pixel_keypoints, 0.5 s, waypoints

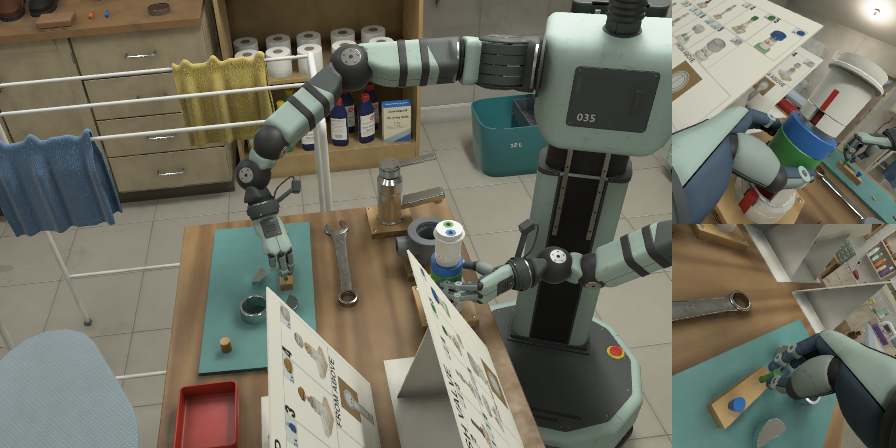R -105 91 1331, 6 78 62, 36 56 -75, 4, tips 11 31 105, 20 48 106, 5 48 105, -8 34 52. L 214 98 1240, -91 -15 40, 41 -57 71, 52, tips 16 -8 105, 20 -73 107, 6 -72 105, -9 -37 47. Base. Camera 950, -6 -78 -62

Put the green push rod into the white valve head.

R445455463450525463453532467t503513496i498492497m500495498r500500497 L674597504614566500606594509t500461488i498511500m498523494r500500500 B500500500
